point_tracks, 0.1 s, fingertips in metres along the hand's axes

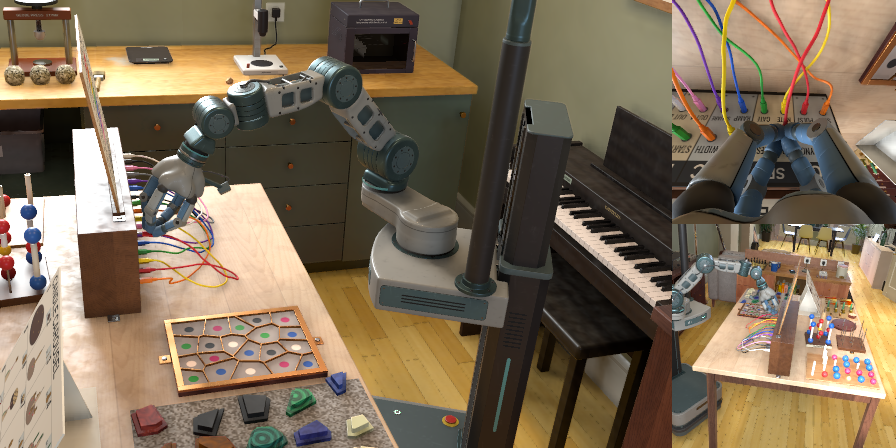R -377 3 1659, -51 83 24, -32 7 -94, 0, tips 0 -10 159, 12 0 158, 0 6 156, -11 0 158. Base. Camera 925, 7 -89 -45
0: (179.6, 175.8, 1.630)
1: (155.1, 224.2, 1.668)
2: (149.9, 224.9, 1.649)
3 thumb: (0.000, -0.010, 0.159)
4 index: (0.012, 0.000, 0.158)
5 middle: (0.000, 0.006, 0.156)
6 ring: (-0.011, 0.000, 0.158)
base: (0.000, 0.000, 0.000)

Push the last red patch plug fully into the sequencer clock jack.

0: (179.5, 176.6, 1.632)
1: (155.0, 225.1, 1.669)
2: (150.0, 225.9, 1.650)
3 thumb: (0.000, 0.010, 0.147)
4 index: (-0.015, 0.000, 0.141)
5 middle: (0.000, -0.017, 0.141)
6 ring: (0.016, 0.000, 0.140)
